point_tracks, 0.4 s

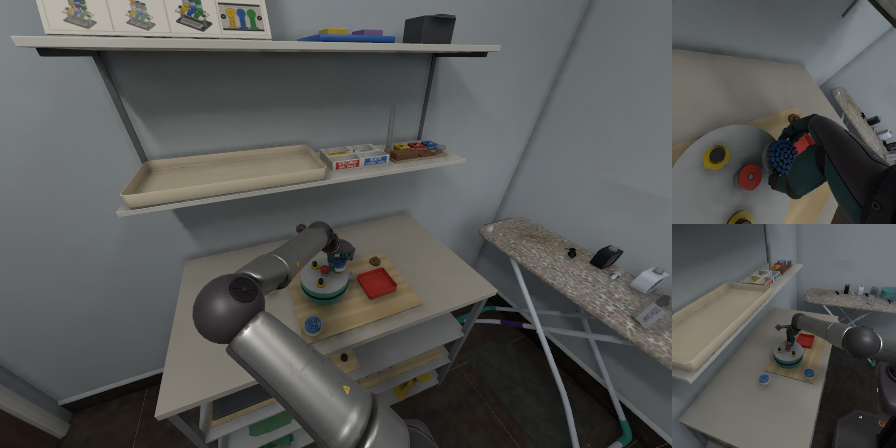R 8 143 884, 0 82 57, 60 -46 66, 48, tips 14 15 124, 24 78 125, 6 78 124, -10 43 56, -22 42 51. Base. Camera 741, 0 -82 -57
0: (337.5, 236.3, 0.816)
1: (331.6, 267.8, 0.862)
2: (342.6, 257.3, 0.907)
3: (0.014, 0.015, 0.124)
4: (0.024, 0.078, 0.125)
5: (0.006, 0.078, 0.124)
6: (-0.010, 0.043, 0.056)
7: (-0.022, 0.042, 0.051)
base: (0.000, 0.000, 0.000)

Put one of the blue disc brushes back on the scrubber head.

0: (337.0, 233.2, 0.809)
1: (332.4, 264.2, 0.858)
2: (341.1, 256.0, 0.894)
3: (0.019, 0.058, 0.110)
4: (0.022, 0.058, 0.121)
5: (0.005, 0.057, 0.118)
6: (-0.010, 0.043, 0.055)
